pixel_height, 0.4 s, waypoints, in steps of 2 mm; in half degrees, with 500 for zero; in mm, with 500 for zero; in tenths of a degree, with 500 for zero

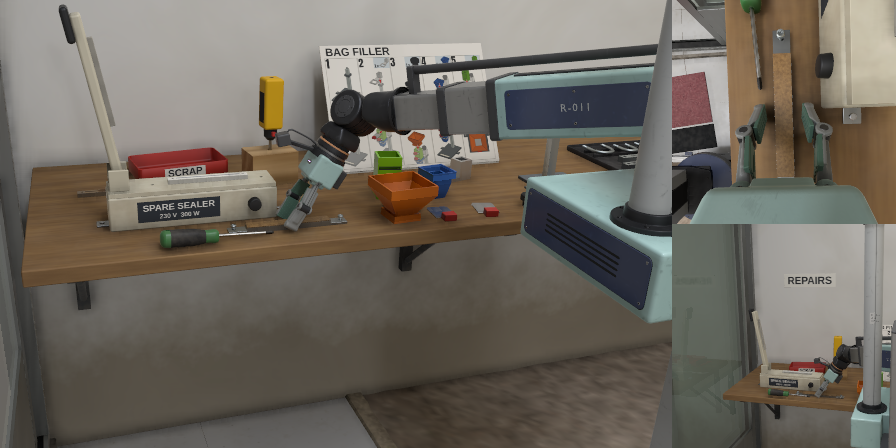R -71 517 1312, -51 84 -18, -32 0 95, 46. Base. Camera 1296, 1 37 93, 100 -3 0

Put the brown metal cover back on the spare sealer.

R288216390500500500470 B500500500
